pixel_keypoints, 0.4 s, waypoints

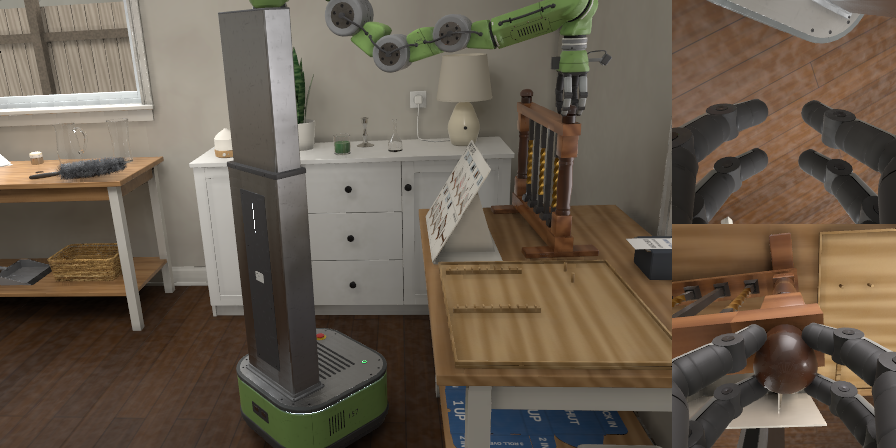R 606 -297 1556, 5 95 31, -11 32 -94, 21, tips 18 -18 146, 18 19 146, -18 20 146, -18 -19 145. L -235 88 2308, -21 97 7, -48 -4 -87, 20, tips 18 18 146, 18 -18 146, -18 -18 146, -18 18 146. Base. Camera 1402, -5 -95 -31

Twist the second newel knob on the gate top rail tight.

R734257500731327494731329507t500526486i500462477m500461477r500538478 L445487500435533500441533500t500500500i500500500m500500500r500500500 B500500500
